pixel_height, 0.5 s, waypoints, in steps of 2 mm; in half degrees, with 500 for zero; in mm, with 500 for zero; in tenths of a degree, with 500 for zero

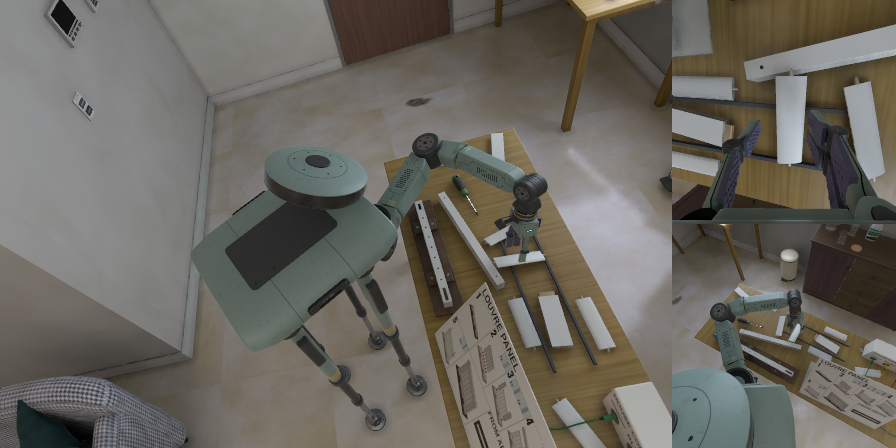R 257 1281 724, -12 97 -23, -16 21 96, 60. Base. Camera 2170, -21 79 58, 97 26 0

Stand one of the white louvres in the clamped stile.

R516257420495500500502 B500500500
